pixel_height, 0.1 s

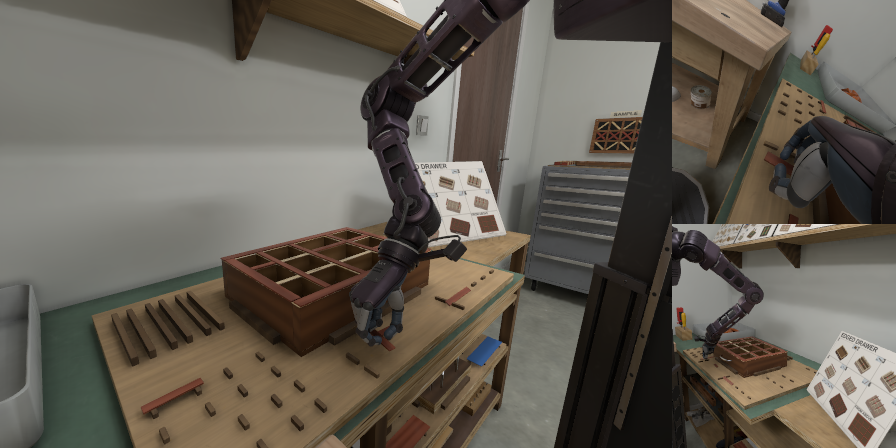R 67 277 390, 9 99 -14, -86 0 -51, 2, tips 15 27 90, 16 47 92, 5 36 56, -8 33 51, -18 33 45. Base. Camera 322, 0 25 97, 100 0 0

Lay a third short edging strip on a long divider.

R380342044500500500498t501505498i501495498m500501498r500500499l500501499 B500500500
